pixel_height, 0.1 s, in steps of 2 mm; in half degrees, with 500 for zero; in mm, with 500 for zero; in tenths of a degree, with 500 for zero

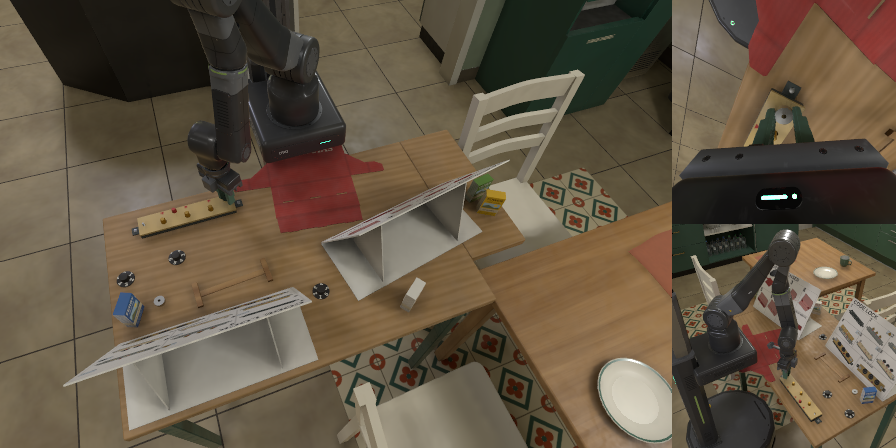R -264 923 668, 0 100 1, 81 0 -59, 23. Base. Camera 1770, 4 84 54, 100 -4 0

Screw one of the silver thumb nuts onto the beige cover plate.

R226197420500500500477
